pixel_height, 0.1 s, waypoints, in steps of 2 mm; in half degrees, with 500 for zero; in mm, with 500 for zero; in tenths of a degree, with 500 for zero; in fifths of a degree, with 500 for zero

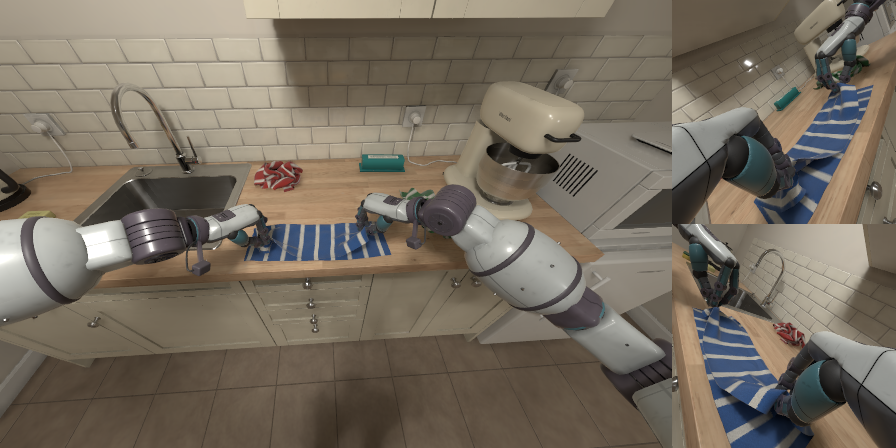R 88 478 462, -24 94 23, -67 -34 67, 0, tips 22 49 153, 30 67 155, 6 64 153. L -205 471 412, 20 94 29, -54 35 -77, 0, tips 20 -50 153, 30 -60 154, 5 -63 154. Base. Head -5 45. Camera 1449, 0 71 71, 100 0 0

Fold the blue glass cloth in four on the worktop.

R365228484499499499500t501512496i500490496m500498499 L262240486500499500500t506464483i498523489m501511494 B500500500
